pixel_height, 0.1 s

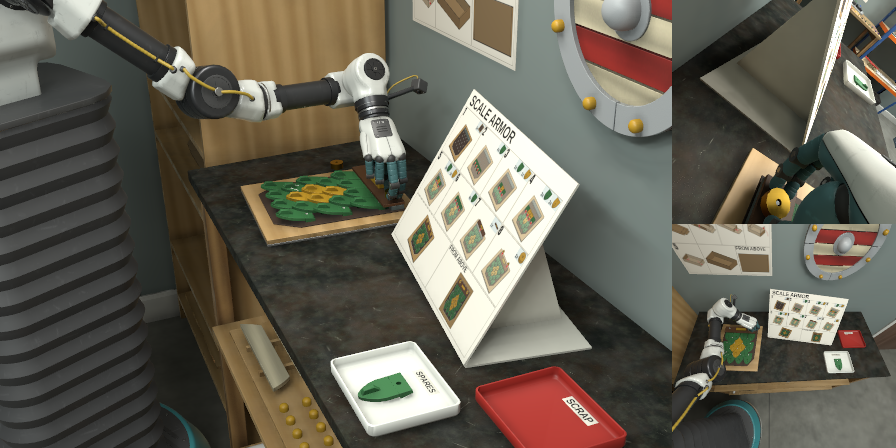R 76 699 1556, 0 100 0, 24 0 -97, 21, tips 14 27 124, 24 63 126, 7 63 125, -10 41 64, -21 39 57. Base. Camera 748, -2 44 90, 100 4 0

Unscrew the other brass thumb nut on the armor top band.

R390189049500467500485t501509498i499495499m500497499r500500497l501501497 B500500500
